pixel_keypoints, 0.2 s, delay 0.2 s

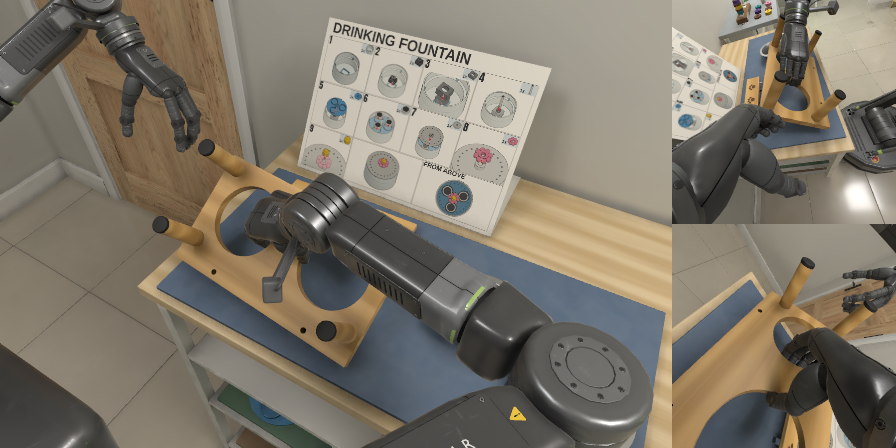R -78 38 779, 18 39 90, -87 -37 33, 49, tips 16 15 125, 20 81 125, 4 76 125, -13 78 122, -27 84 109. L -295 -143 822, -16 87 46, -96 -25 15, 84, tips 14 2 125, 21 -96 126, 4 -97 125, -13 -97 122, -28 -97 106. Base. Camera 681, -2 -70 -71

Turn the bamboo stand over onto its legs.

R410511465463531480433514474t498535490i500481497m500489497r501495500l499499500 L319255499290357500349379499t500499500i500501500m500500500r500500500l500500500 B500500500
